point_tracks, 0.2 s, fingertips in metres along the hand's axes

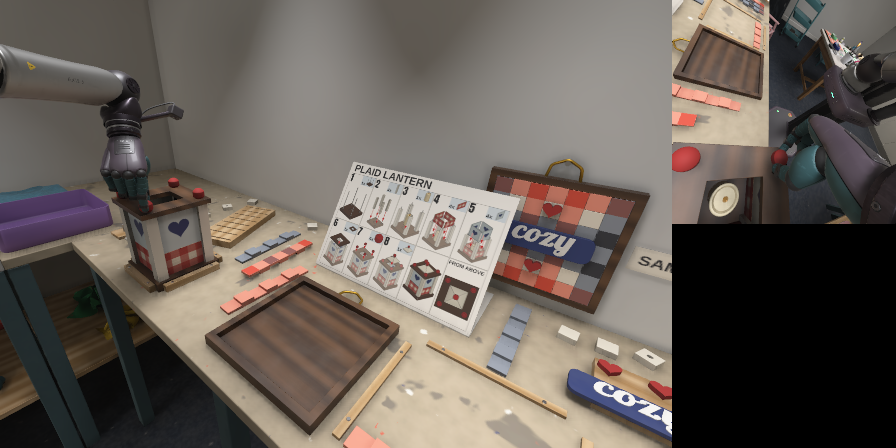R -406 -44 672, -8 86 50, 39 49 -78, 9, tips 15 30 124, 16 63 124, 7 45 63, -10 43 56, -22 42 51. Base. Camera 466, 4 -91 -41
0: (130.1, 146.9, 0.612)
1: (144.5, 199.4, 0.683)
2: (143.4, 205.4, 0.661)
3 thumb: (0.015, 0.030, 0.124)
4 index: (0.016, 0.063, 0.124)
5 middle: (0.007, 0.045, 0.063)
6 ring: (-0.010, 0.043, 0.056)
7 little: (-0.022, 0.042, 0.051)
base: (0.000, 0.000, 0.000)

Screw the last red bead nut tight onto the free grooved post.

0: (130.0, 146.6, 0.611)
1: (144.2, 200.1, 0.678)
2: (143.4, 204.2, 0.663)
3 thumb: (0.019, 0.042, 0.120)
4 index: (0.017, 0.052, 0.120)
6 ring: (-0.010, 0.043, 0.055)
